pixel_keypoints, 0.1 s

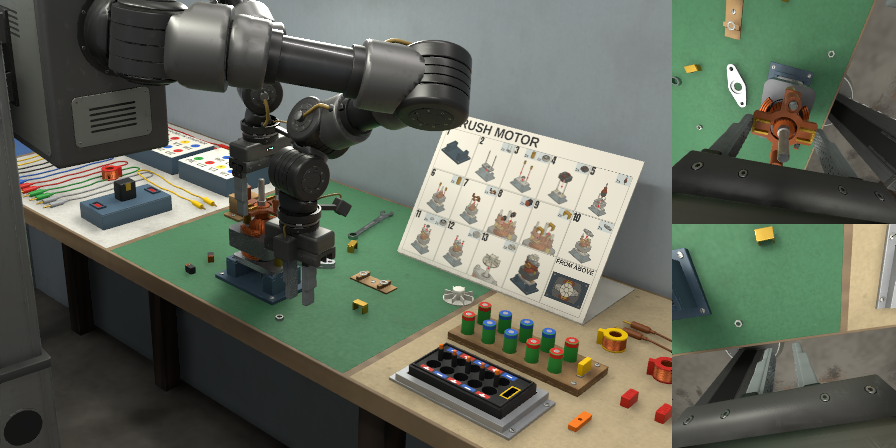R -59 114 1510, -1 92 40, 78 26 -57, 25. L -134 -41 1687, -1 91 40, -68 29 -67, 83. Base. Camera 1678, 1 -92 -40

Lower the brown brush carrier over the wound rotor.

R463502500 L424384504406488505445466503 B500500500
